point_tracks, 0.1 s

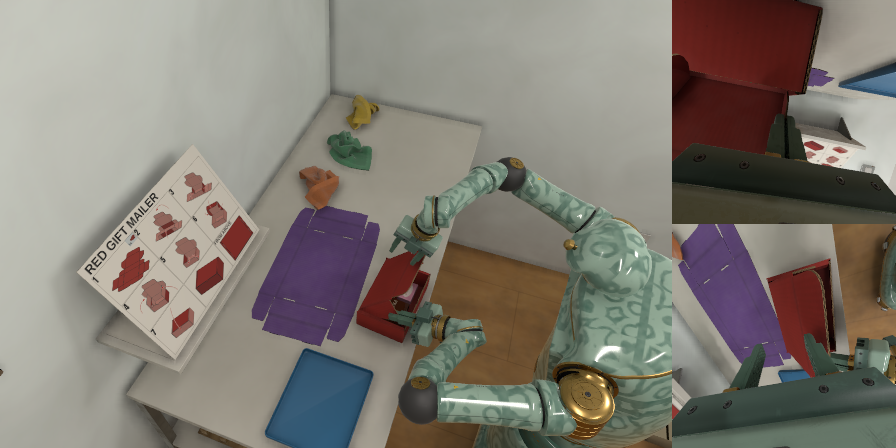R 184 81 1349, -28 53 80, 85 53 -6, 55. L 160 251 1368, -84 -14 52, -48 63 -61, 2. Base. Camera 1296, 0 -67 -74
0: (421.1, 230.1, 1.253)
1: (391.0, 245.7, 1.352)
2: (414.6, 260.5, 1.347)
10: (434.5, 325.1, 1.306)
11: (391.4, 317.3, 1.361)
12: (394.7, 311.3, 1.375)
base: (0.000, 0.000, 0.000)

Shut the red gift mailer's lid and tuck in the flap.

0: (425.2, 239.4, 1.263)
1: (394.5, 253.8, 1.362)
2: (419.2, 269.3, 1.357)
10: (434.0, 325.1, 1.306)
11: (391.2, 317.4, 1.363)
12: (394.2, 311.9, 1.375)
